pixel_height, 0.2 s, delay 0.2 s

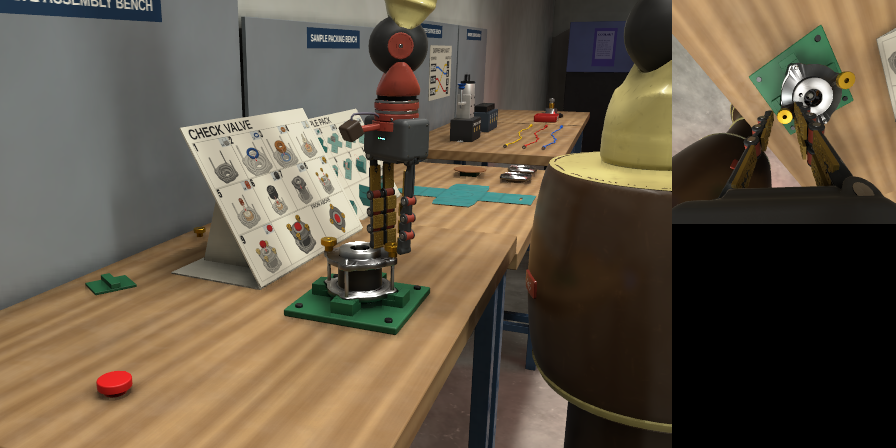R 85 272 938, 0 100 0, -59 -1 81, 34. Base. Camera 390, 0 26 97, 100 0 0

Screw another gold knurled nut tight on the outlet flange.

R392236117500395500500
